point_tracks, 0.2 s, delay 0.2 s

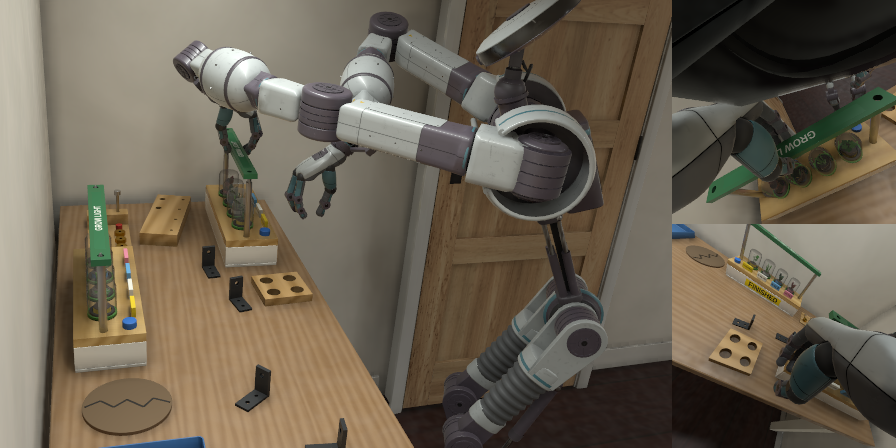R -62 -36 1841, -9 92 39, -96 2 -27, 25, tips 21 35 153, 34 81 154, 9 81 154. L -268 -210 1971, -9 92 39, -95 3 -30, 31, tips 21 -33 153, 33 -85 155, 9 -85 154. Base. Camera 1732, 9 -91 -39
0: (314.1, 163.8, 1.795)
1: (319.0, 208.6, 1.848)
2: (301.7, 208.9, 1.835)
3: (0.021, 0.035, 0.153)
4: (0.034, 0.081, 0.154)
5: (0.009, 0.081, 0.154)
10: (238.0, 102.2, 1.925)
11: (226.9, 145.6, 1.964)
12: (245.7, 145.6, 1.979)
13: (0.021, -0.033, 0.153)
14: (0.033, -0.085, 0.155)
15: (0.009, -0.085, 0.154)
base: (0.000, 0.000, 0.000)

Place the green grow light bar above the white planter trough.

0: (314.2, 163.9, 1.795)
1: (319.0, 208.7, 1.847)
2: (301.8, 208.9, 1.835)
3: (0.021, 0.036, 0.153)
4: (0.034, 0.081, 0.155)
5: (0.009, 0.080, 0.154)
10: (237.7, 107.5, 1.930)
11: (229.4, 150.7, 1.971)
12: (242.8, 150.6, 1.982)
13: (0.022, -0.046, 0.150)
14: (0.033, -0.078, 0.153)
15: (0.009, -0.078, 0.152)
